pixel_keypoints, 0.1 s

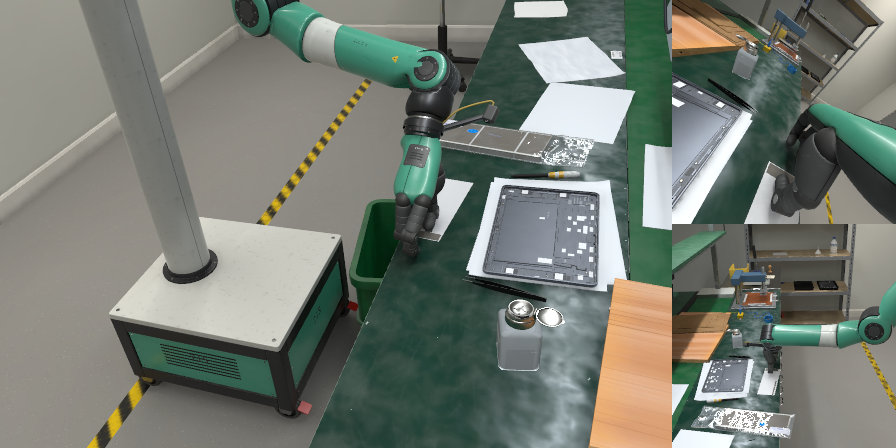R 139 27 1028, 7 86 50, -44 47 -76, 35, tips 21 20 136, 23 96 141, 8 55 93. Camera 633, -11 -81 -57

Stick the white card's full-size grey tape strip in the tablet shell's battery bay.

R579444512584529510572555506t503498504i500500500m500500500
